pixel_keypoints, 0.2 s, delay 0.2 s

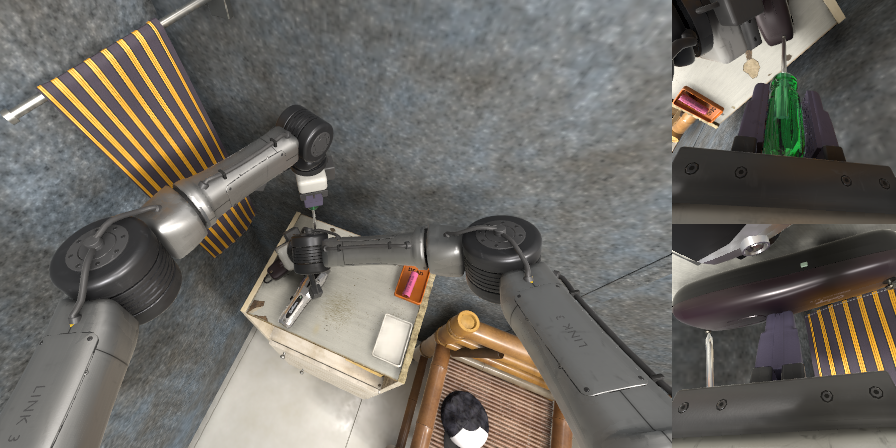R -104 55 793, -33 -1 95, -83 48 -28, 0. L -51 -63 691, 1 50 86, -22 -84 49, 28. Base. Head -10 60. Camera 767, 0 -50 -87

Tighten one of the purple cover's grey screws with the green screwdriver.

R468539503461530503454536503 L470397502471452488479457516
